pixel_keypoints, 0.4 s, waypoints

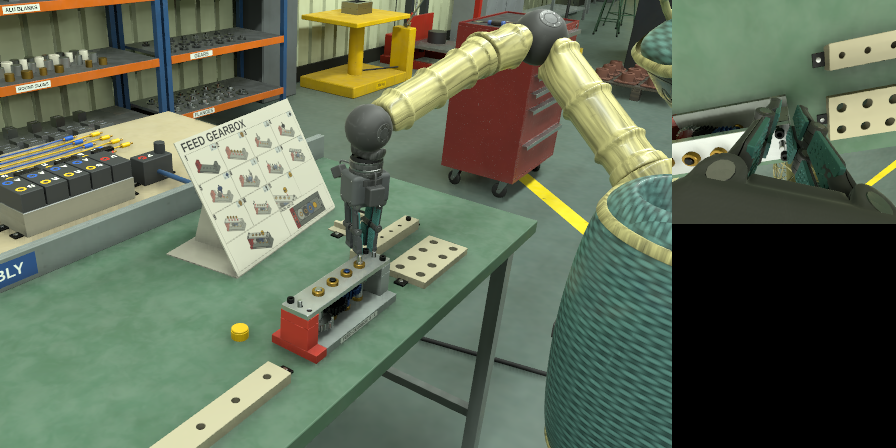R 50 32 1306, -4 90 44, 89 -17 42, 19. Base. Camera 1527, 4 -90 -44

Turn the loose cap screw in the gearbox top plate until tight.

R523443490517534484521521498 B500500500
